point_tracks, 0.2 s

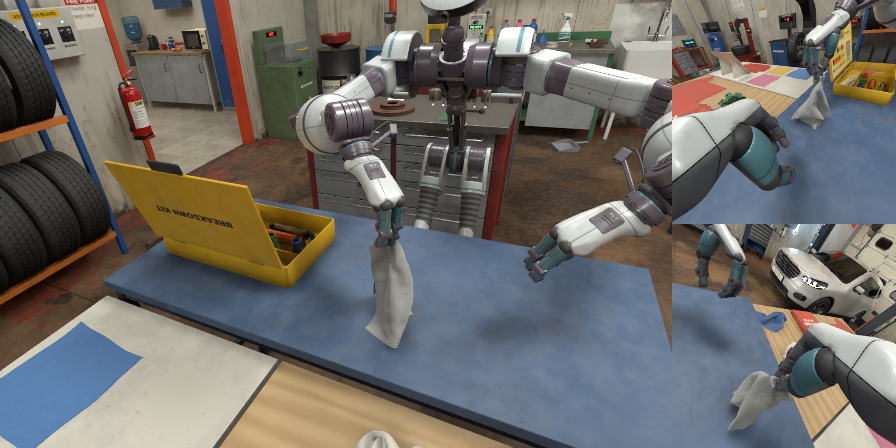R 102 27 819, 9 87 48, 32 43 -84, 0, tips 22 50 154, 31 66 155, 6 60 155. L 408 76 765, -15 60 78, 90 -24 36, 36, tips 21 -30 153, 30 -86 155, 6 -86 154. Base. Camera 668, -7 -86 -51
0: (382.4, 182.6, 0.762)
1: (382.1, 233.7, 0.828)
2: (386.2, 238.1, 0.811)
3: (0.022, 0.050, 0.154)
4: (0.031, 0.066, 0.155)
5: (0.006, 0.060, 0.155)
10: (585.6, 225.1, 0.671)
11: (555.7, 258.2, 0.775)
12: (535.2, 266.1, 0.755)
13: (0.021, -0.030, 0.153)
14: (0.030, -0.086, 0.155)
15: (0.006, -0.086, 0.154)
base: (0.000, 0.000, 0.000)

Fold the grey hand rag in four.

0: (385.3, 169.0, 0.757)
1: (385.1, 221.1, 0.824)
2: (389.0, 225.6, 0.806)
3: (0.023, 0.072, 0.146)
4: (0.029, 0.052, 0.150)
5: (0.007, 0.054, 0.152)
10: (593.0, 223.6, 0.673)
11: (555.4, 251.5, 0.783)
12: (537.6, 261.0, 0.759)
